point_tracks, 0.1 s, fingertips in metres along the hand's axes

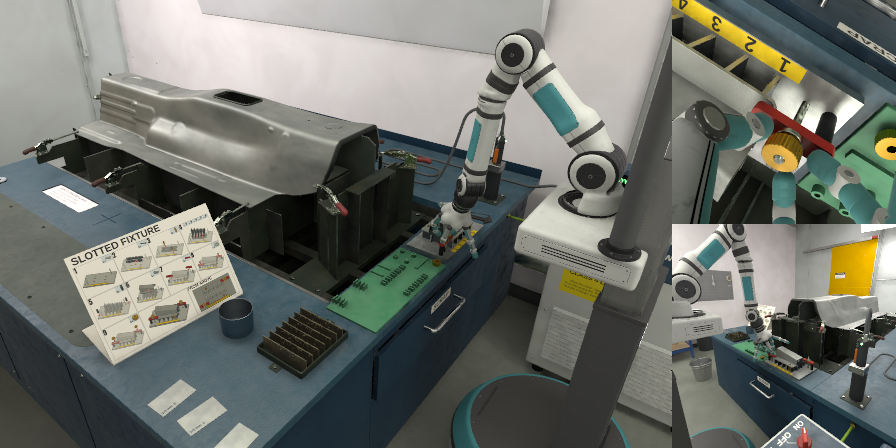R 376 36 1752, -12 60 79, -91 25 -33, 36, tips 0 -26 147, 113 -36 129, 15 20 146, -15 21 147, -113 -36 129. Base. Camera 996, 0 -87 -50
0: (456.9, 211.5, 1.658)
1: (452.9, 231.5, 1.761)
2: (439.1, 235.7, 1.743)
3 thumb: (0.000, -0.026, 0.147)
4 index: (0.113, -0.036, 0.129)
5 middle: (0.015, 0.020, 0.146)
6 ring: (-0.015, 0.021, 0.147)
7 little: (-0.113, -0.036, 0.129)
base: (0.000, 0.000, 0.000)

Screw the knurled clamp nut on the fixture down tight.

0: (456.9, 211.4, 1.658)
1: (451.8, 231.7, 1.760)
2: (440.2, 235.2, 1.745)
3 thumb: (0.000, -0.021, 0.147)
5 middle: (0.012, 0.017, 0.146)
6 ring: (-0.012, 0.016, 0.147)
7 little: (-0.113, -0.037, 0.129)
